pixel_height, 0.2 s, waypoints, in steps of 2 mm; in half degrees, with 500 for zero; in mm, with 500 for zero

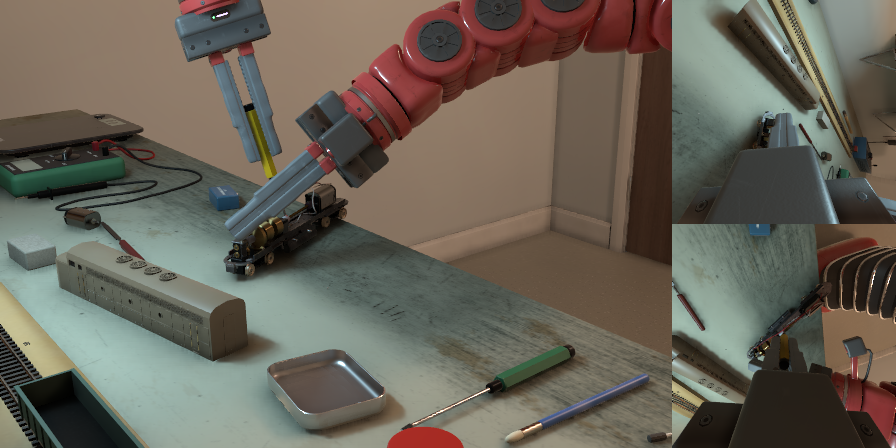R -77 191 802, 28 95 -13, 94 -24 25, 10. L -91 240 711, -77 57 -28, -61 -78 11, 0. Camera 1140, -1 32 95, 100 3 0

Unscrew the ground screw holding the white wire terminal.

R260143475501501500491 L241225449501499499500
